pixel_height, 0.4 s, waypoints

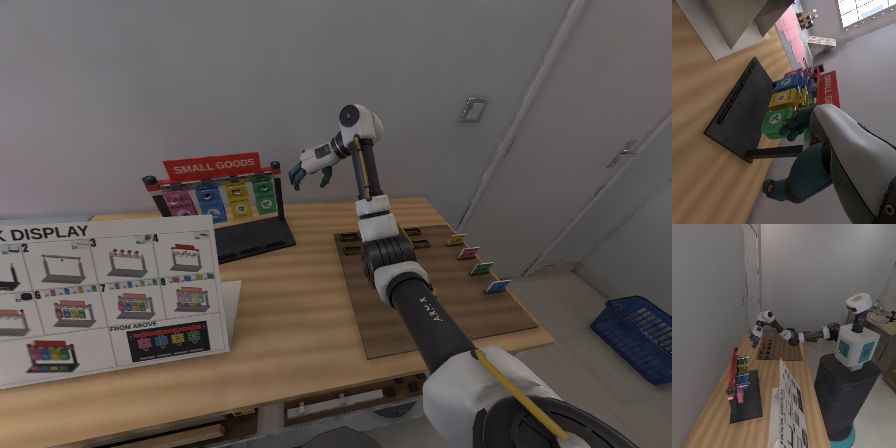R -57 324 588, -23 90 38, -94 -9 -33, 62, tips 15 8 125, 23 85 126, 7 85 126, -10 40 66, -21 39 60. Base. Head -31 33. Camera 539, 4 62 78, 100 -6 0

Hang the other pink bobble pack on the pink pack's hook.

R355200163492512491500t500500500i500500500m500500500r500500499l500500500
